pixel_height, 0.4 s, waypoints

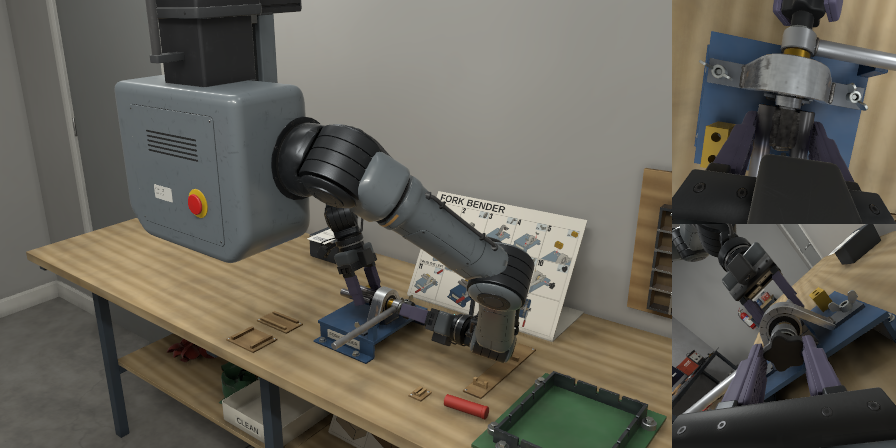R 153 732 1422, -75 0 66, 57 51 65, 41. L 55 728 1510, 29 92 -25, -66 0 -75, 59. Base. Camera 818, -1 34 94, 100 3 0

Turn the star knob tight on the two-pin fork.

R411310087496501505491 L367293092501500501488 B500500500
